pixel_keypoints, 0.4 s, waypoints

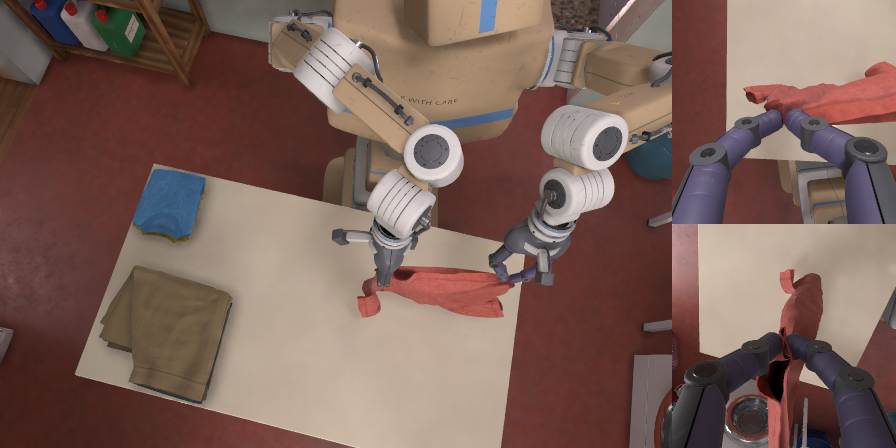R 79 76 796, -2 44 90, 6 -90 44, 0, tips 0 -8 148, 0 7 149. L 303 90 793, -6 58 81, -99 -15 3, 0, tips 0 9 146, 0 -8 147. Base. Camera 1263, 0 -27 -96

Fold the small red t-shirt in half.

R555525502546576500546560501t500534478i500453463 L701516504668571504679574504t500483492i500523488 B500501500
